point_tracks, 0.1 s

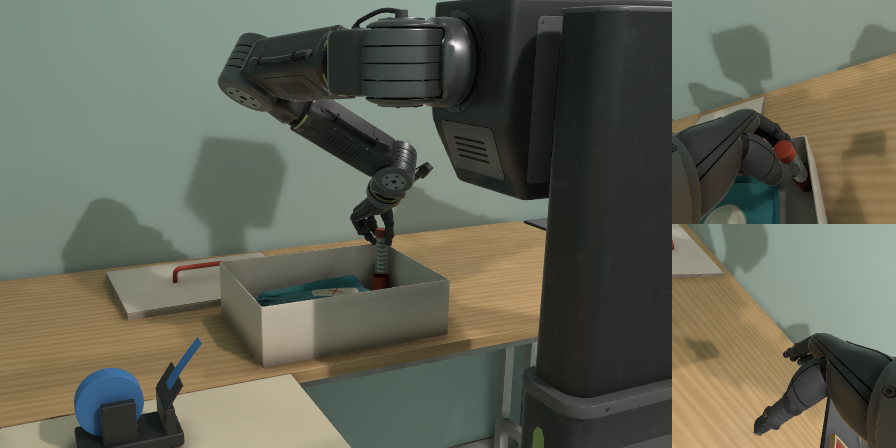R 354 -119 1471, -1 97 25, -54 -21 81, 81, tips 12 -11 103, 17 85 105, 3 89 105, -11 91 102, -23 88 86. L 87 28 1379, 24 85 46, 69 18 -70, 17, tips 12 -22 105, 20 -51 106, 5 -53 106, -9 -36 47, -18 -35 43. Base. Camera 492, 0 -97 -25
0: (510.9, 106.5, 1.441)
1: (525.5, 169.0, 1.430)
2: (489.4, 161.8, 1.512)
3: (0.012, -0.011, 0.103)
4: (0.017, 0.085, 0.105)
5: (0.003, 0.089, 0.105)
6: (-0.011, 0.091, 0.102)
7: (-0.023, 0.088, 0.086)
10: (366.4, 182.8, 1.324)
11: (387.3, 239.5, 1.366)
12: (373.0, 235.6, 1.393)
13: (0.012, -0.022, 0.105)
14: (0.020, -0.051, 0.106)
15: (0.005, -0.053, 0.106)
16: (-0.009, -0.036, 0.047)
17: (-0.018, -0.035, 0.043)
base: (0.000, 0.000, 0.000)

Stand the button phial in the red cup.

0: (510.8, 106.4, 1.441)
1: (525.4, 169.0, 1.430)
2: (489.3, 161.7, 1.512)
3: (0.013, -0.010, 0.103)
4: (0.018, 0.089, 0.104)
5: (0.003, 0.090, 0.105)
6: (-0.011, 0.090, 0.102)
10: (366.0, 183.2, 1.324)
11: (384.2, 239.0, 1.372)
12: (375.5, 236.6, 1.388)
13: (0.014, -0.033, 0.103)
14: (0.019, -0.044, 0.104)
15: (0.006, -0.049, 0.104)
16: (-0.009, -0.035, 0.047)
